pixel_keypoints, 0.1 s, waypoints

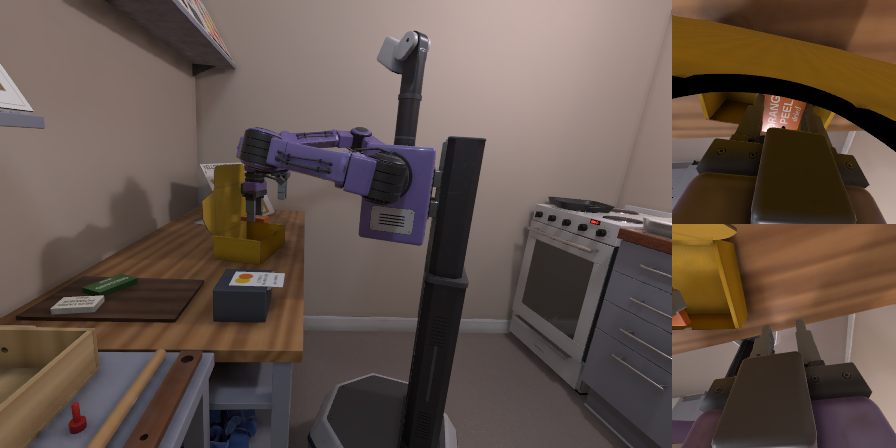R -218 -114 1299, -7 97 23, -1 -23 97, 34. L -285 -27 1125, -6 97 22, 18 -21 96, 52. Base. Camera 377, 7 -97 -23

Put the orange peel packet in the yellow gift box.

R447412500 L421477537424521532417528543 B500500500
